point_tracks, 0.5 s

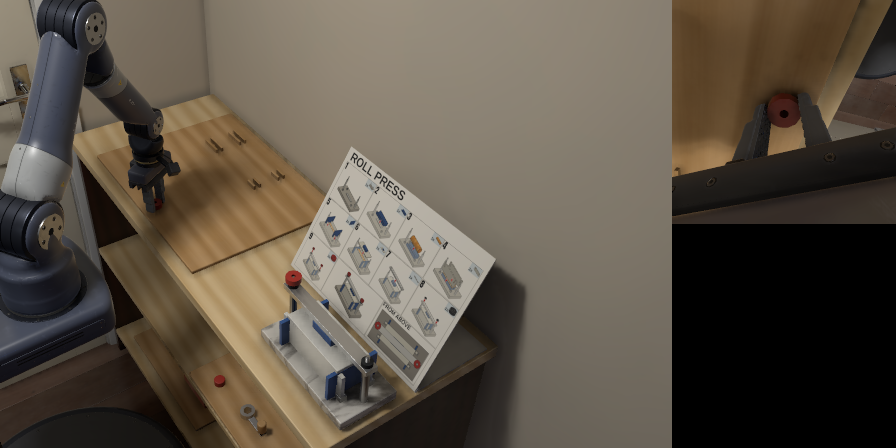R -429 -51 1759, -4 77 64, -38 58 -72, 31. Base. Camera 1122, 4 -77 -63
0: (148.3, 159.8, 1.682)
1: (160.2, 195.5, 1.777)
2: (148.4, 207.5, 1.740)
base: (0.000, 0.000, 0.000)

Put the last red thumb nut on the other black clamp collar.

0: (155.8, 161.4, 1.630)
1: (163.4, 201.7, 1.714)
2: (159.8, 207.0, 1.698)
